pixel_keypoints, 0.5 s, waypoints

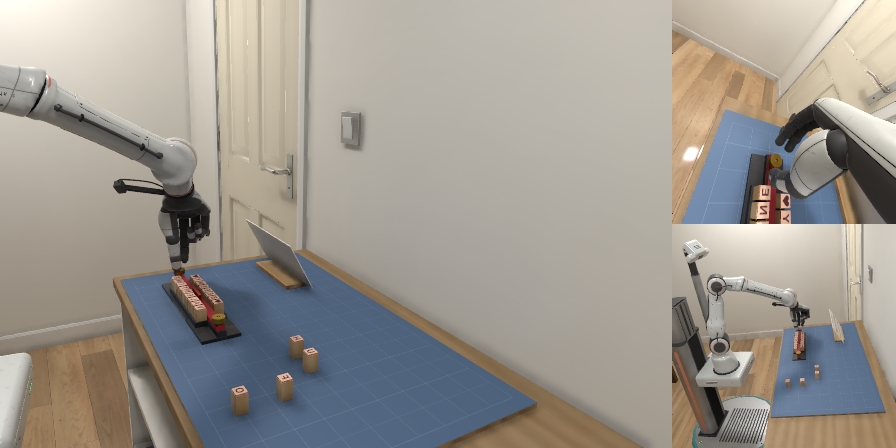R -383 85 1217, -2 97 26, -19 -26 95, 42, tips 21 35 176, 34 98 178, 9 98 178, -14 57 94, -31 55 84. Base. Camera 489, 3 -97 -26

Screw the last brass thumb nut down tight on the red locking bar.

R341480501351555513335549487t500500500r500500500l500500500 B500500500
